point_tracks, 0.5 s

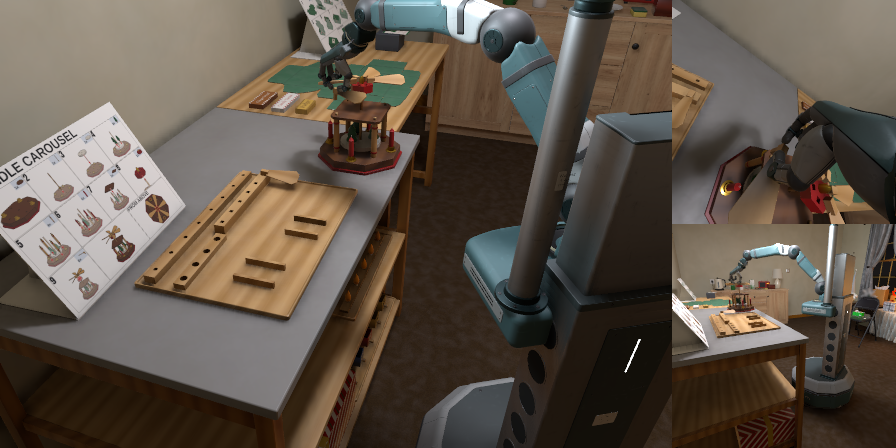R 0 -348 1410, 6 81 58, -73 -36 58, 8, tips 19 30 107, 18 61 109, 7 44 63. Base. Camera 1486, -1 -83 -56
0: (331.8, 44.0, 1.340)
1: (338.8, 91.1, 1.402)
2: (331.1, 88.9, 1.418)
3: (0.019, 0.030, 0.107)
4: (0.018, 0.061, 0.109)
5: (0.007, 0.044, 0.063)
base: (0.000, 0.000, 0.000)

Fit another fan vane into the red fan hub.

0: (362.9, 26.2, 1.377)
1: (367.3, 73.3, 1.436)
2: (362.4, 71.8, 1.450)
3: (0.018, 0.040, 0.102)
4: (0.020, 0.049, 0.102)
5: (0.007, 0.045, 0.063)
